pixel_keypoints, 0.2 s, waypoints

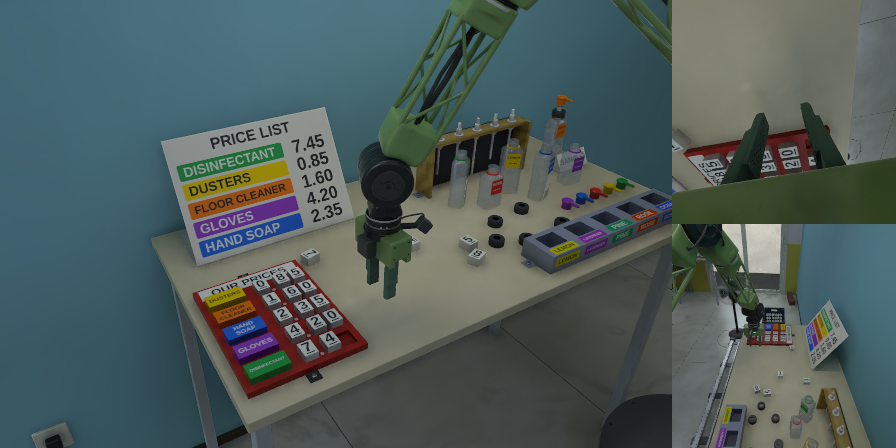R 85 123 1057, 2 85 52, 53 44 -73, 43. Base. Camera 1540, -2 -85 -52

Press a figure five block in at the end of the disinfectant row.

R579485560567550556585573557 B500500500
